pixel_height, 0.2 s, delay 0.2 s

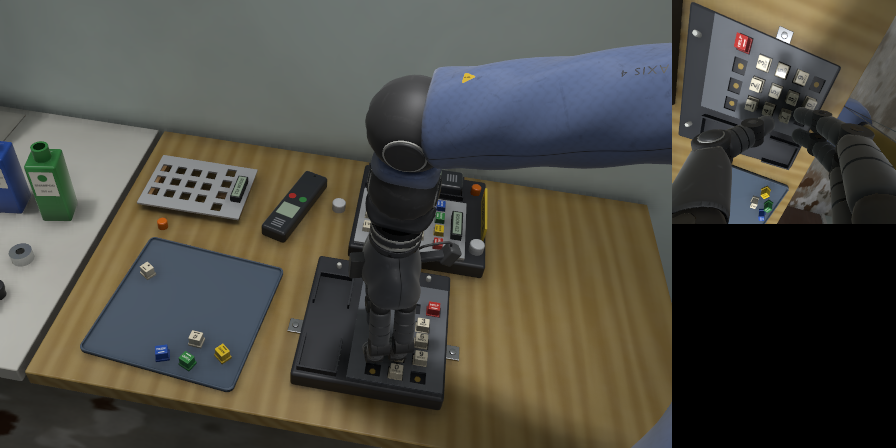R 101 722 516, 0 100 0, 14 0 -99, 23, tips 0 -24 177, 15 22 178, -15 22 178. Base. Camera 806, 4 71 70, 100 -6 0

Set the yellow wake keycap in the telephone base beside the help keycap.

R378329085500500500493t500505499i500496499m500497500 B500500500
